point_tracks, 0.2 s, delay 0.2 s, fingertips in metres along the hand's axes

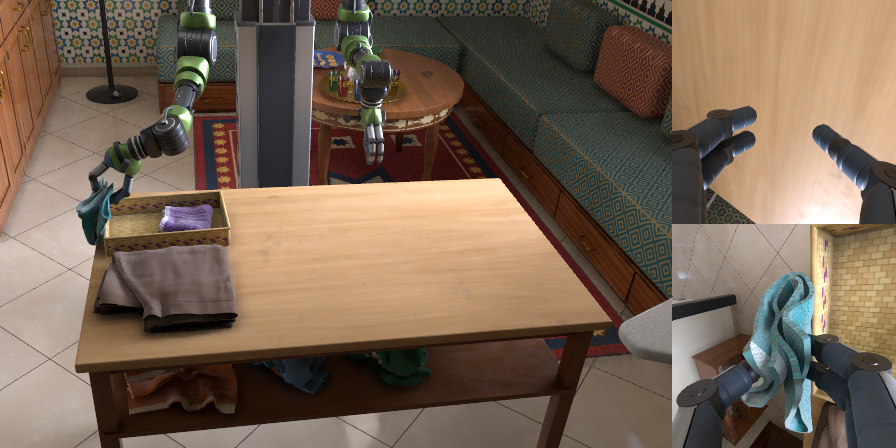R -585 -70 1821, -55 77 32, 79 37 49, 11, tips 0 -13 145, 12 15 146, -12 14 146. L 103 -185 2040, 5 100 3, -19 -2 98, 47, tips 0 33 146, 12 -31 147, -12 -32 147. Base. Camera 1036, 5 -85 -52
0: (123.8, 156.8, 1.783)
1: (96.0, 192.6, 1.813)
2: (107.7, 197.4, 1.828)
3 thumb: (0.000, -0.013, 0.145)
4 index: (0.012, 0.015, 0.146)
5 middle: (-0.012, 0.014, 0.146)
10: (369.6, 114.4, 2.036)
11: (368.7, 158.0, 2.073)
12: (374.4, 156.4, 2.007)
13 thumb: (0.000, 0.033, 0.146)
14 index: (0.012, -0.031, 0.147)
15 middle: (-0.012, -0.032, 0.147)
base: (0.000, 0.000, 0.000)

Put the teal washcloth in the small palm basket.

0: (137.5, 160.0, 1.799)
1: (109.5, 195.0, 1.829)
2: (116.7, 198.3, 1.840)
3 thumb: (0.000, -0.011, 0.144)
4 index: (0.012, 0.013, 0.146)
5 middle: (-0.012, 0.012, 0.145)
10: (369.6, 114.4, 2.036)
11: (368.7, 158.0, 2.073)
12: (374.4, 156.4, 2.006)
